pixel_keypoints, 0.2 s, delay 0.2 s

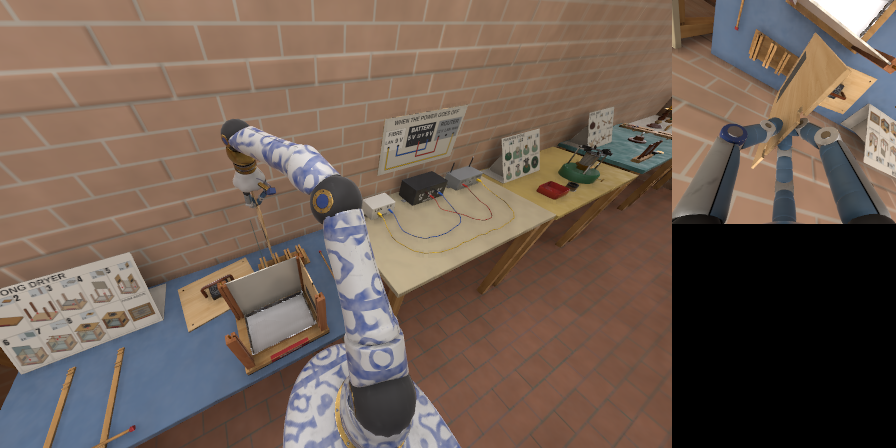R -271 -73 750, -12 57 81, -89 30 -35, 0, tips 0 -10 146, 4 4 145, -5 4 145. Base. Camera 1617, 0 -74 -67

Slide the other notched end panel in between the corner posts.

R387414327409458362389466341t500527480i469481468m532481469 B500500500
